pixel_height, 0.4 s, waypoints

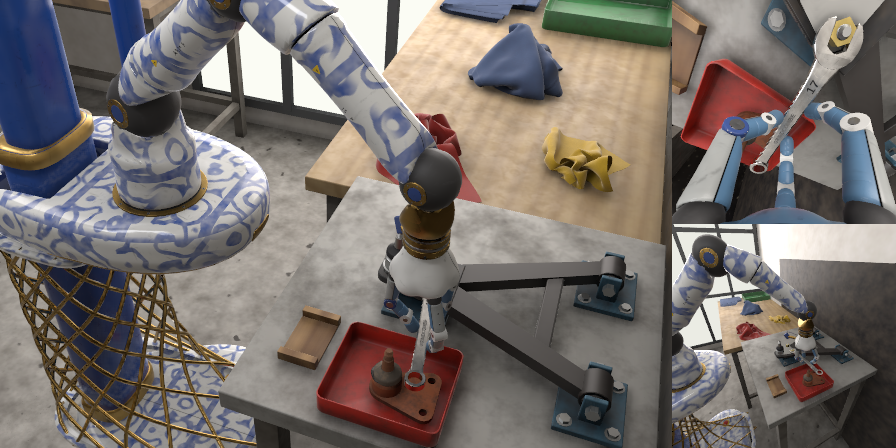R 122 731 687, 4 100 1, 96 -3 -26, 35, tips 0 -9 146, 27 19 147, -28 21 147. Base. Camera 801, 0 62 78, 100 0 0

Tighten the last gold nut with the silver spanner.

R418327070500505500485t500508496i499494499m500494500 B500500500
